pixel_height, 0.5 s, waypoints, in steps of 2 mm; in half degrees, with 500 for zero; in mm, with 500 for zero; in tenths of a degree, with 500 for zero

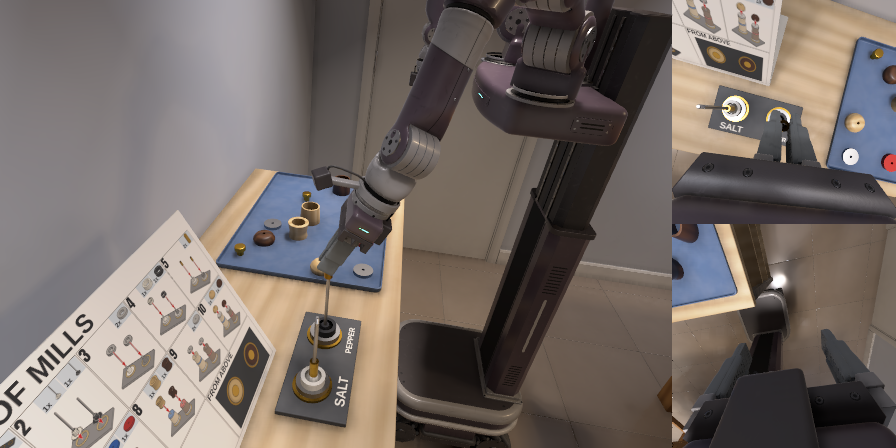R 286 367 1285, 0 100 0, 16 0 99, 94. L 19 409 548, -44 90 3, 7 0 100, 13. Base. Camera 1431, 4 52 85, 100 -8 0

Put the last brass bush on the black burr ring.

R419111532500500500500 L328287483500500508487 B500500500
